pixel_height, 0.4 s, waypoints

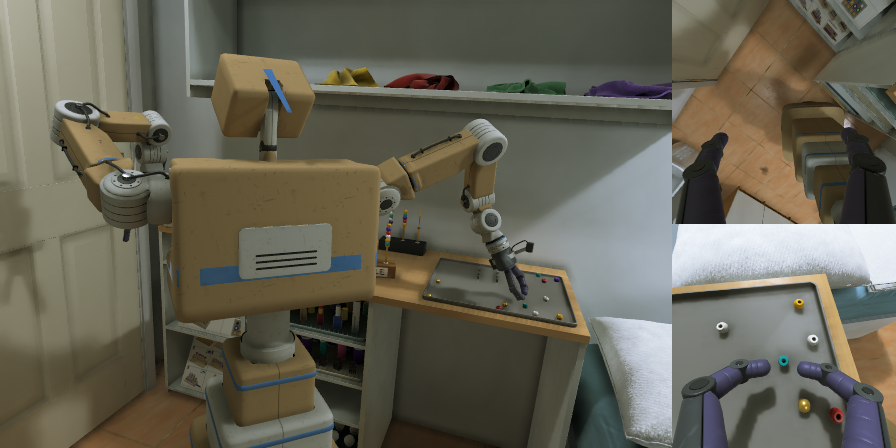R 551 488 1182, 49 82 -28, -50 0 -87, 27, tips 0 -22 131, 0 21 131. L -494 385 1252, 0 100 0, 91 0 41, 126, tips 0 75 146, 0 -74 147. Base. Camera 521, 1 25 97, 100 -5 0

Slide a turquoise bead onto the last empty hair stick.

R525299028500500500501i500500500 L154234137 B500500500
